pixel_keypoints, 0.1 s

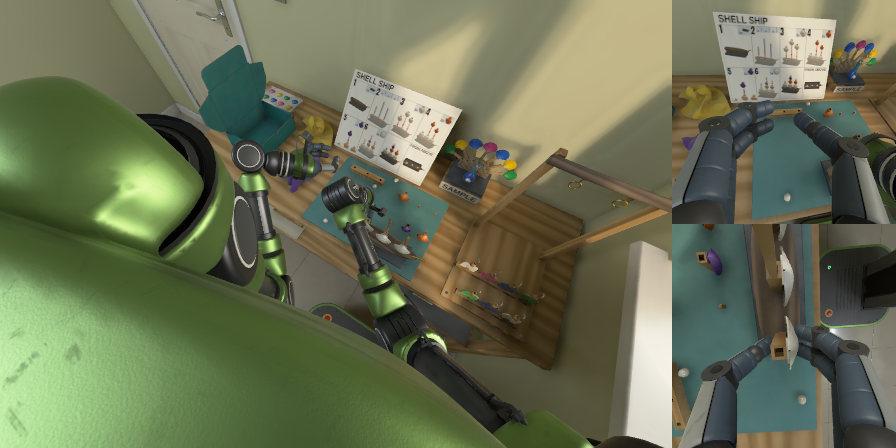R 100 1 798, 22 56 80, -54 75 -38, 18, tips 0 -17 145, 12 18 146, -12 18 146. L -16 -198 699, 61 -38 70, 73 61 -30, 21, tips 0 20 145, 12 -19 147, -12 -18 147. Base. Camera 1605, 0 -44 -90

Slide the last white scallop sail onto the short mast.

R524469518530497512527505520t500505498i500494498m500495498 L464410500t500500500i500500500m500500500 B500500500
